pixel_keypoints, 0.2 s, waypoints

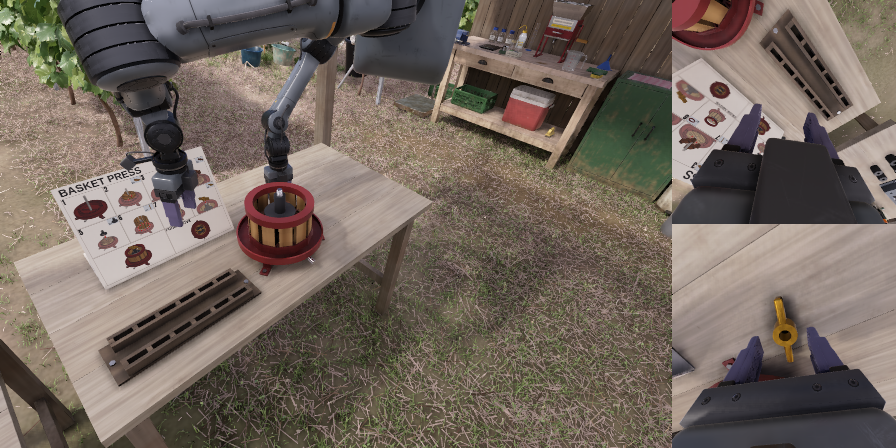R -218 -112 1325, -8 77 64, 85 -28 45, 62. L -367 -28 831, -9 77 64, -12 63 -77, 62. Base. Camera 1610, 8 -77 -63

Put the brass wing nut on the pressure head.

R443422510434466509452458509 L337416500 B500500500
